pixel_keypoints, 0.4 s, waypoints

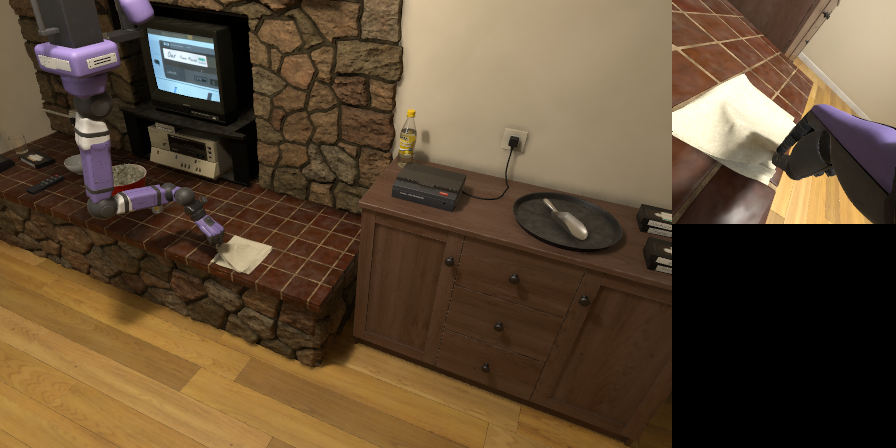R -488 83 1917, -4 82 57, 91 26 -31, 0, tips 16 41 123, 17 54 120, 7 35 80, -8 28 67, -17 30 58. Base. Camera 1241, 3 -83 -56

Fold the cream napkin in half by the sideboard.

R384463504386499505390500506t507544468i510460472m500499495r500500497l500501499 B500500500
